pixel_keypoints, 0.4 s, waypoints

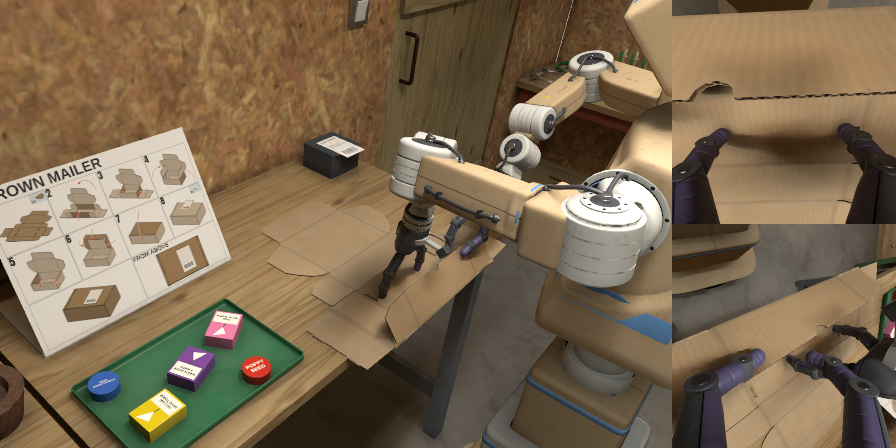R 263 50 1307, -52 84 16, -68 -28 -68, 41, tips 0 -28 145, 0 30 147. L 139 117 1300, -15 80 58, -63 37 -68, 114, tips 0 65 146, 0 -65 146. Base. Camera 1603, 8 -84 -54

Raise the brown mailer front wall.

R645417536622492533608479527t500498501i500500500 L576519503547603507577569497t500489502i500517502 B499500500
